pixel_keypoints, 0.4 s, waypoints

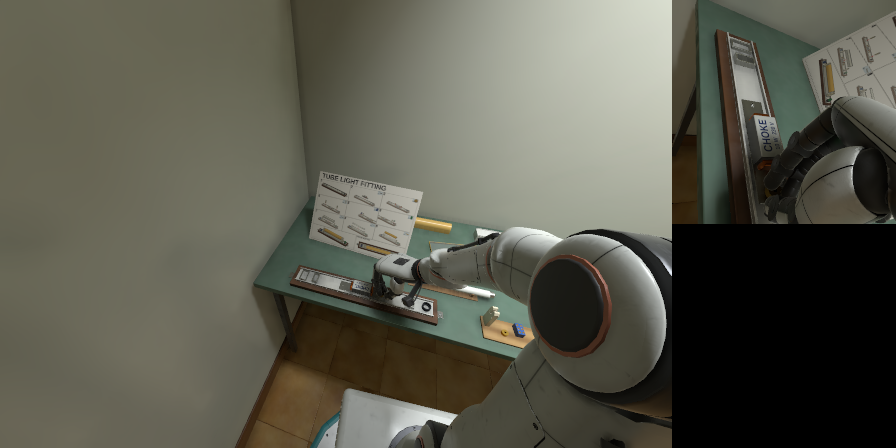R 165 230 786, -1 74 67, -60 -54 59, 4, tips 22 54 176, 34 79 178, 8 79 179, -14 57 94, -30 55 85. Base. Camera 752, 0 -75 -66

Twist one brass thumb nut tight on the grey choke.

R554565502553599506543595499t500500500i500500500m501500499r500500500l500500501 B500501500
